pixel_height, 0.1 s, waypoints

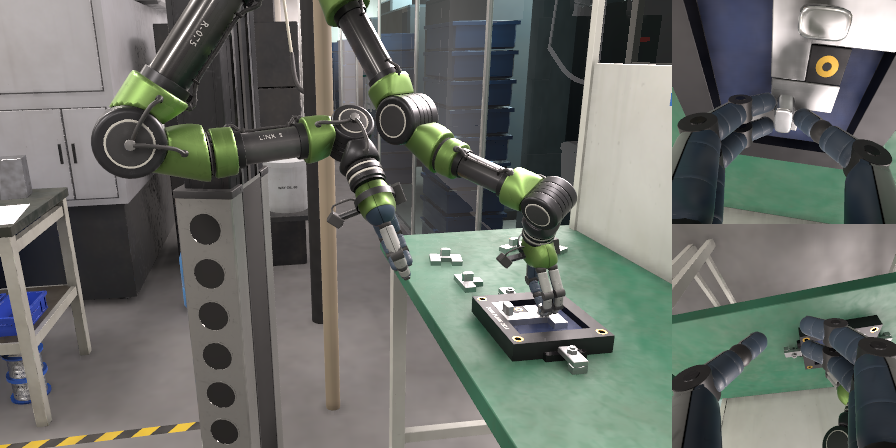R 102 341 871, 37 93 1, -2 -1 100, 28, tips 0 -23 146, 12 22 146, -12 22 146. L 406 495 1024, 17 98 -8, -11 10 99, 15, tips 0 17 144, 12 -16 146, -12 -16 146. Base. Camera 549, -1 29 96, 100 2 0

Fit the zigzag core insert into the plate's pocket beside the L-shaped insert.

R406261204502517499499t500500500i500500500m500500500 L544302059500500499510t500506500i500494500m500495500 B500500500
